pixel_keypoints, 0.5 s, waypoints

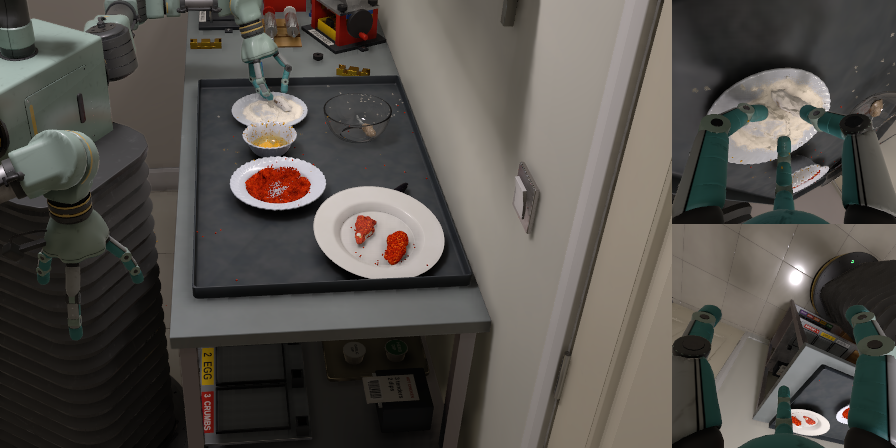R -377 105 1332, -3 81 59, -6 -59 81, 142, tips 0 -82 147, 71 41 147, -71 41 147. L -162 -337 2259, 29 91 31, 92 -36 18, 42, tips 0 29 146, 25 -15 146, -25 -14 146. Base. Camera 1108, 3 -81 -59

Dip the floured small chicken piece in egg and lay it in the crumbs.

R240507500242658500260553500t500499500 L442234464455298481429303477t500501500i501499500m499499500 B500500500
